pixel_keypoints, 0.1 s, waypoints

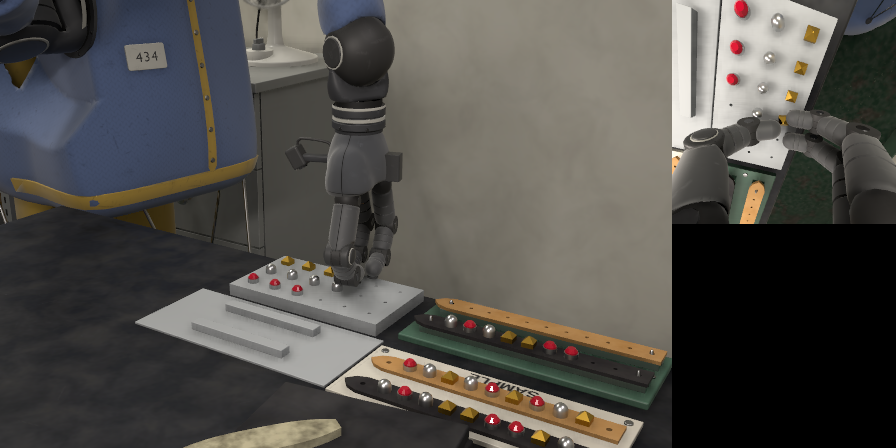R 27 62 979, 1 95 32, 35 -30 89, 3, tips 0 -15 159, 15 12 161, -15 9 159. Base. Camera 396, 0 -95 -32

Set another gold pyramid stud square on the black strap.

R523431499519581502524573498t500503498i500496498m500500500 B500500500
